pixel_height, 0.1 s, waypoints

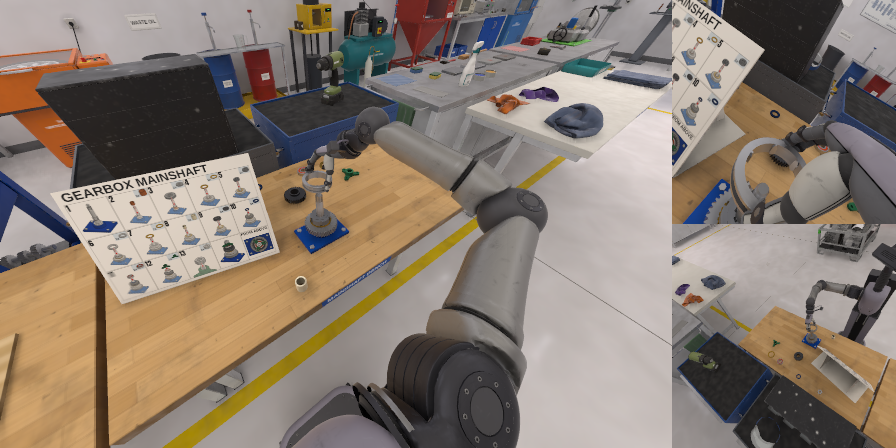R -48 363 485, -32 92 -23, -58 0 81, 70, tips 12 -2 105, 20 82 106, 5 80 105, -8 36 47. Base. Head -35 48. Camera 582, 0 74 67, 100 0 0

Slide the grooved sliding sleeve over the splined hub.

R317184204507495496486t503544494i499475500m500478497r500499501 B500500500 E501500
